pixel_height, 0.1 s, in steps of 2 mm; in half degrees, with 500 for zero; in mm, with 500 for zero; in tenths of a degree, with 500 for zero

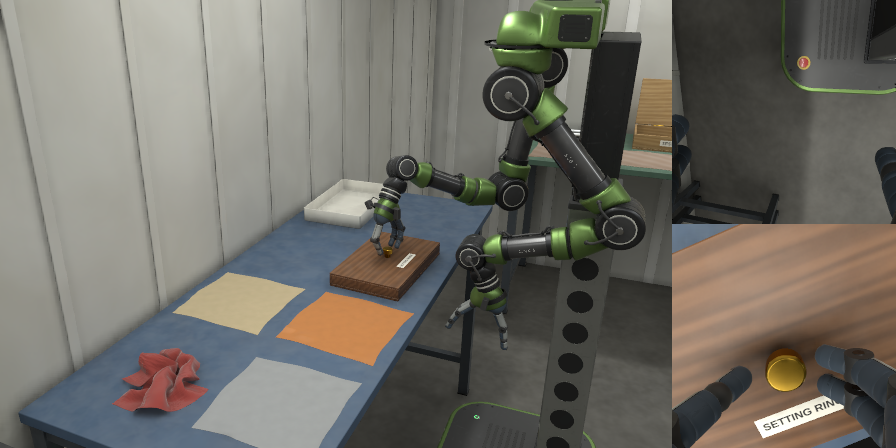R 142 755 1677, 4 100 6, 69 -7 72, 45, tips 0 -32 145, 12 30 146, -12 31 146. L 361 886 1410, -15 98 14, 86 20 -46, 126, tips 0 75 145, 12 -74 147, -12 -74 147. Base. Camera 1690, 0 38 93, 100 1 0

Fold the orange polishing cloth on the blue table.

R387237481500501500501t500500500i500500500m500500500 L476332402 B500500500
